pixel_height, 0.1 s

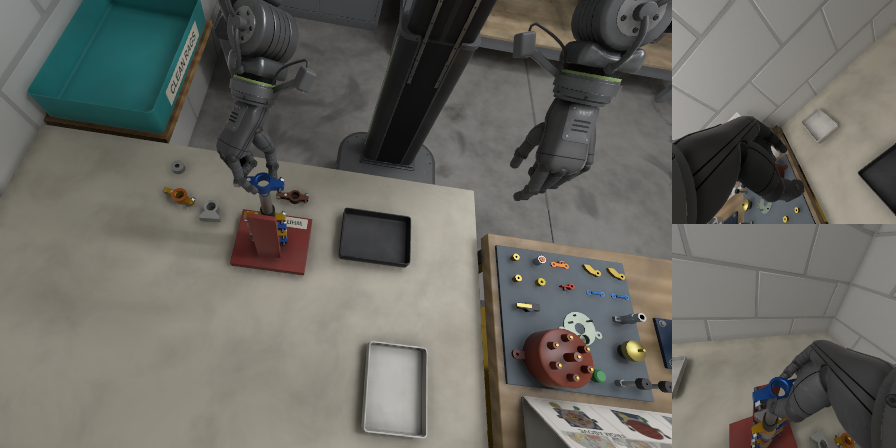R -64 471 267, 33 88 -35, -73 0 -69, 14, tips 12 20 104, 12 55 105, 6 38 53, -8 36 47, -18 35 43. L 297 388 247, 0 100 0, 11 0 99, 26, tips 12 -13 105, 13 -65 105, 5 -37 62, -9 -34 56, -18 -33 50. Base. Camera 748, 10 91 39, 99 -11 0

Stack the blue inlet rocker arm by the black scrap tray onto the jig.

R261187258499503499486t501517496i502486495m500500501r500500500l500500501 L518177360500500500500t500500500i500500500m500500499r500500499l500500500 B500500500
